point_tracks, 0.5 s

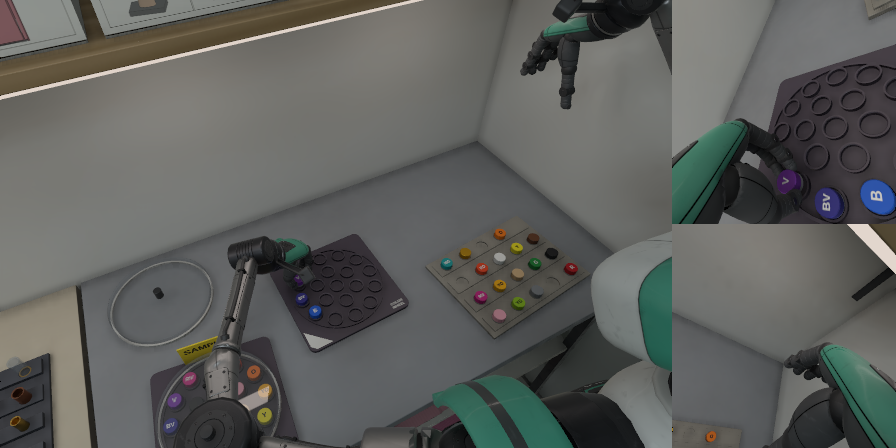R 366 -243 752, 3 68 73, -24 -71 67, 96, tips 15 -12 123, 21 106 124, 4 106 125, -13 107 122, -28 104 102. L -84 120 960, 2 68 73, -47 66 -59, 18, tips 16 -29 124, 24 -62 125, 6 -63 125, -10 -42 56, -22 -42 51. Base. Camera 821, -3 -68 -73
0: (570.9, 11.7, 0.664)
1: (565.1, 100.6, 0.713)
2: (527.4, 67.7, 0.790)
3: (0.015, -0.012, 0.123)
4: (0.021, 0.106, 0.124)
5: (0.004, 0.106, 0.125)
6: (-0.013, 0.107, 0.122)
7: (-0.028, 0.104, 0.102)
10: (292.4, 242.2, 0.872)
11: (292.9, 283.3, 0.949)
12: (301.8, 270.9, 0.972)
13: (0.016, -0.029, 0.124)
14: (0.024, -0.062, 0.125)
15: (0.006, -0.063, 0.125)
16: (-0.010, -0.042, 0.056)
17: (-0.022, -0.042, 0.051)
base: (0.000, 0.000, 0.000)

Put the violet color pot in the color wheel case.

0: (571.0, 11.7, 0.663)
1: (565.2, 100.6, 0.713)
2: (527.5, 67.7, 0.790)
10: (292.9, 245.8, 0.880)
11: (295.1, 283.9, 0.961)
12: (300.4, 276.3, 0.975)
13: (0.016, -0.042, 0.120)
14: (0.023, -0.056, 0.123)
15: (0.006, -0.057, 0.122)
16: (-0.010, -0.043, 0.056)
17: (-0.022, -0.042, 0.050)
